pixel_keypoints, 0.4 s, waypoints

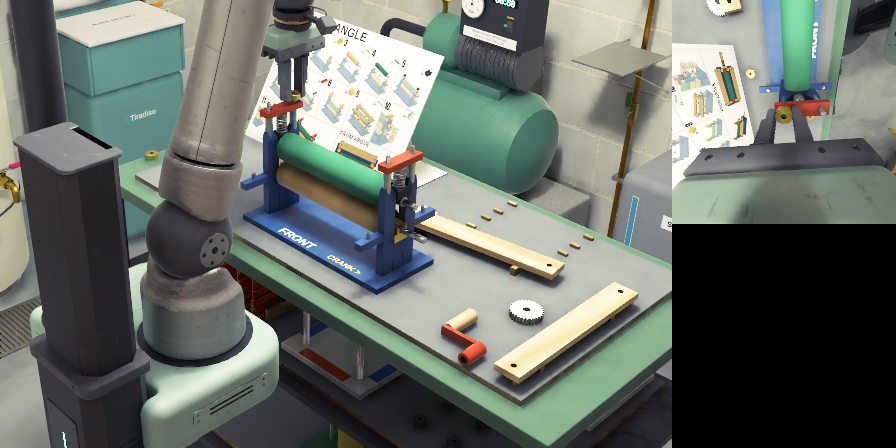R -75 -230 1739, -2 87 50, -69 35 -63, 23. Base. Camera 904, 2 -87 -50

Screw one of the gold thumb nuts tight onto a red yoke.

R457203500463302493451302507 B500500500
